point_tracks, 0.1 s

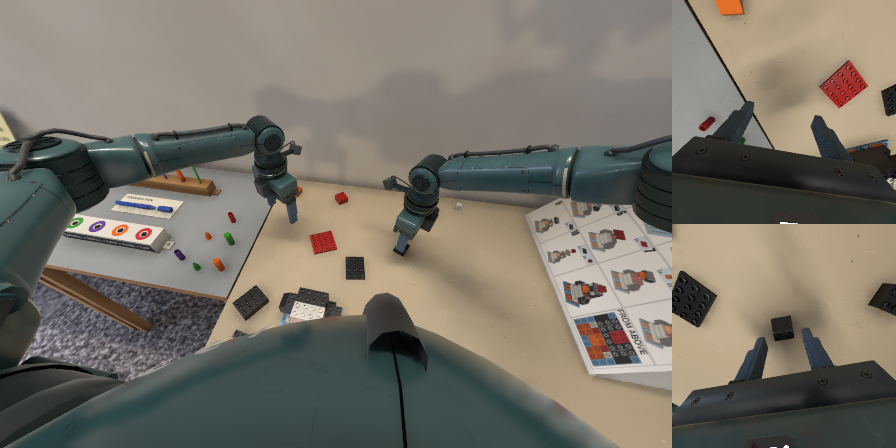R 179 39 636, 0 64 77, 59 -62 51, 49. L -140 -38 650, 0 65 76, 71 53 -46, 81. Base. Head 10 50. Camera 562, 0 -64 -76
0: (417.0, 205.8, 0.544)
1: (398.9, 247.5, 0.619)
2: (411.0, 229.9, 0.654)
10: (272.3, 171.0, 0.559)
11: (293.4, 218.5, 0.627)
12: (269.6, 198.8, 0.673)
base: (0.000, 0.000, 0.000)
head: (0.172, 0.871)

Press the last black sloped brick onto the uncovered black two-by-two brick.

0: (417.0, 205.7, 0.544)
1: (398.8, 247.4, 0.619)
2: (411.1, 230.0, 0.654)
